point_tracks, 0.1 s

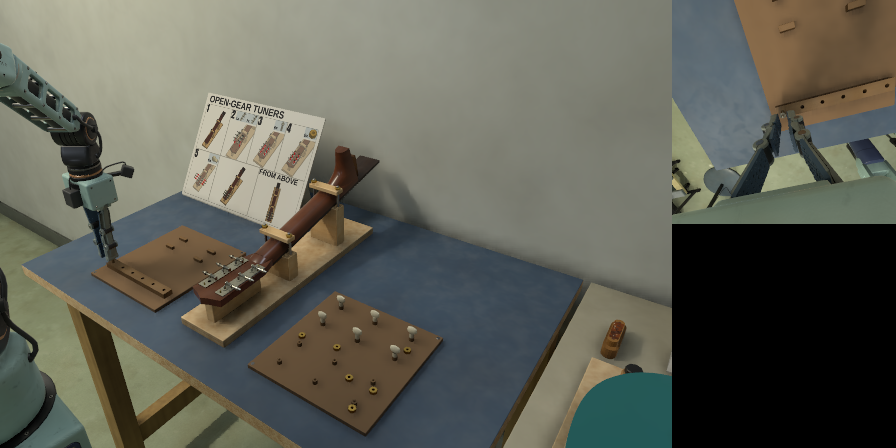R -508 56 1175, 1 86 50, 81 29 -52, 14. Base. Camera 672, -2 -87 -50
0: (93.0, 200.5, 1.114)
1: (101.7, 246.0, 1.183)
2: (110.6, 250.8, 1.166)
base: (0.000, 0.000, 0.000)

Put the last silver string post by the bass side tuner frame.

0: (93.0, 200.5, 1.114)
1: (103.5, 246.9, 1.180)
2: (108.7, 249.8, 1.169)
